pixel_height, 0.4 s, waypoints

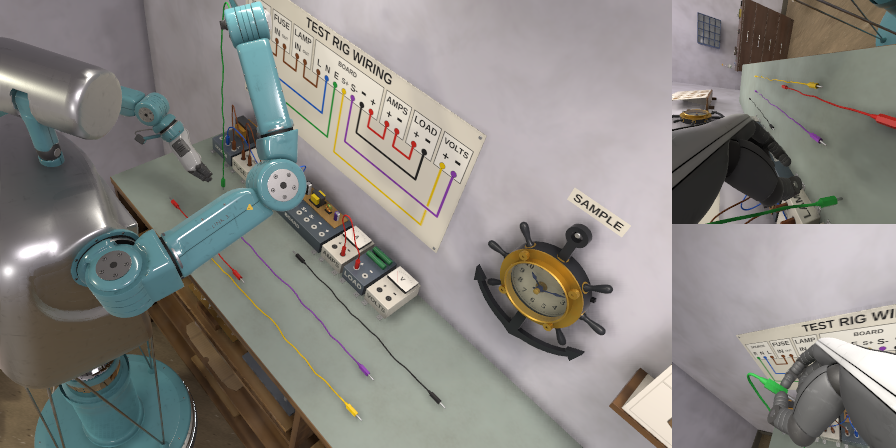R -145 562 1060, -64 49 59, 74 19 65, 1, tips 18 35 106, 18 57 108, 7 45 64. L -228 1025 1092, 45 83 33, -52 -5 85, 8, tips 15 -31 124, 16 -64 124, 6 -44 74. Base. Camera 1136, 10 73 67, 99 -13 0

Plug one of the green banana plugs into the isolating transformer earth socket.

R232024574500500500499t500503498i501497498m500500501 L215174069504519503504t500503501i500497501m500500500 B500500500
